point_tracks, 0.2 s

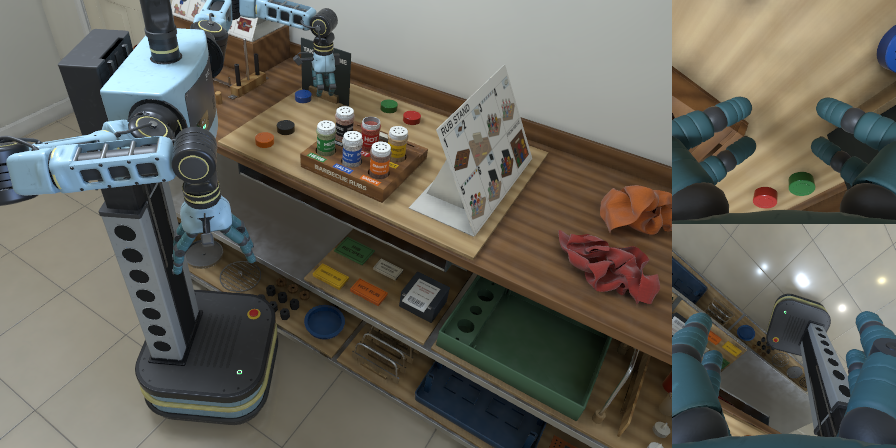R -222 56 990, -2 74 67, -97 14 -18, 112, tips 19 -66 131, 19 66 131, -19 66 131, -19 -66 131. L -40 -417 1721, -2 74 67, -18 -66 73, 45, tips 19 30 114, 19 -31 114, -19 -31 115, -19 31 114. Base. Camera 966, 2 -74 -67
0: (203.4, 203.6, 0.910)
1: (249.1, 248.5, 1.003)
2: (175.6, 259.5, 0.978)
3: (0.019, -0.066, 0.131)
4: (0.019, 0.066, 0.131)
5: (-0.019, 0.066, 0.131)
6: (-0.019, -0.066, 0.131)
10: (322.5, 55.0, 1.641)
11: (320.7, 86.2, 1.744)
12: (324.1, 96.1, 1.697)
13: (0.019, 0.030, 0.114)
14: (0.019, -0.031, 0.114)
15: (-0.019, -0.031, 0.115)
16: (-0.019, 0.031, 0.114)
base: (0.000, 0.000, 0.000)

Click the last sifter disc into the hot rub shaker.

0: (203.3, 203.8, 0.910)
1: (249.0, 248.6, 1.003)
2: (175.5, 259.6, 0.978)
10: (324.4, 30.7, 1.618)
11: (320.8, 63.9, 1.721)
12: (327.6, 73.0, 1.675)
13: (0.018, 0.031, 0.115)
